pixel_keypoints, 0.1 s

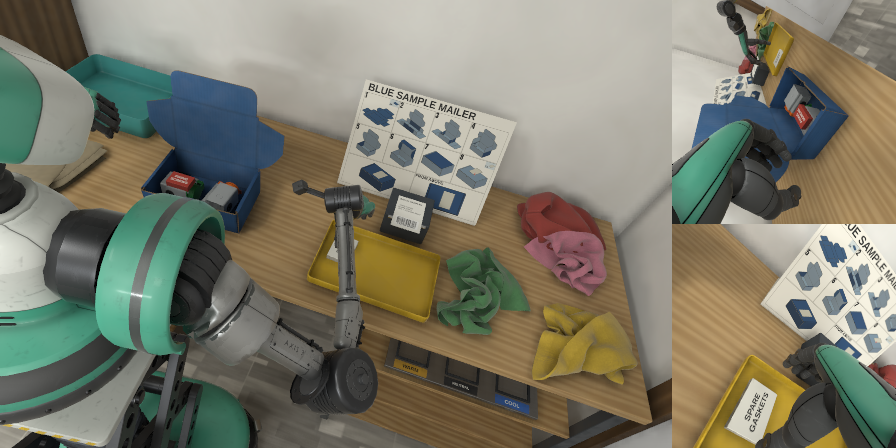R 25 8 1018, -8 67 74, 37 -67 65, 93, tips 15 -7 124, 21 101 125, 4 101 125, -13 101 122, -28 99 105. L -553 -221 983, 1 24 97, -96 -28 8, 31, tips 15 -24 124, 21 -70 125, 4 -70 125, -13 -70 122, -27 -72 109. Base. Camera 854, 14 -65 -75

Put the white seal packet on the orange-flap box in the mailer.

R513462519500539515516490519t500499500i500502500m500501500r500501500l500502498 L233319500254353500276364500t500500500m500500500r500501500l500500500 B500500500
